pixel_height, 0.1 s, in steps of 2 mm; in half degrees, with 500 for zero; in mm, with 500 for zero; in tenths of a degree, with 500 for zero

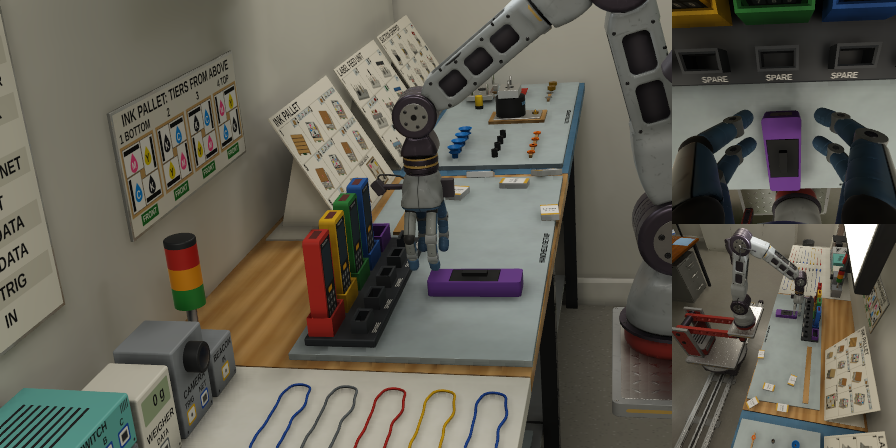R 95 626 1585, 1 100 -1, 27 1 96, 67, tips 18 -42 147, 18 42 147, -18 42 146, -18 -42 147. Base. Camera 1506, -4 33 94, 99 11 0

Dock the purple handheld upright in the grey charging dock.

R428256437500500500501t500500500i500501500m500501500r500500500
